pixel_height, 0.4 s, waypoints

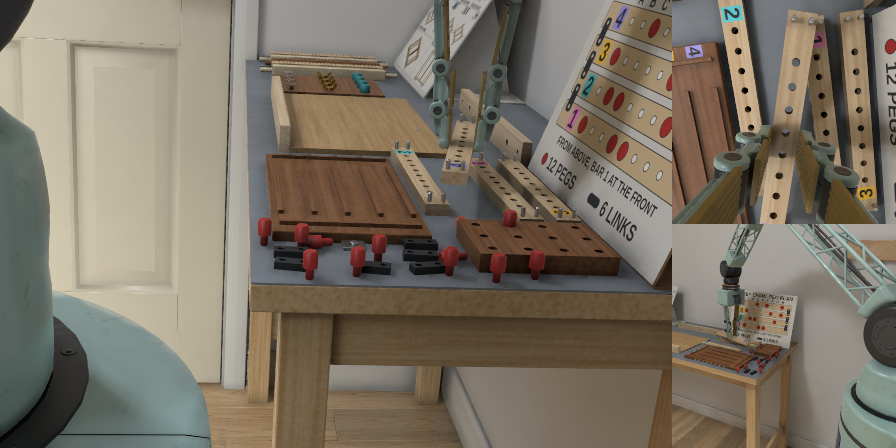R 169 243 1119, 0 100 0, 98 0 -18, 27. Camera 327, 2 32 95, 100 -6 0

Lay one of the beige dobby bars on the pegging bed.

R447124089500571501473
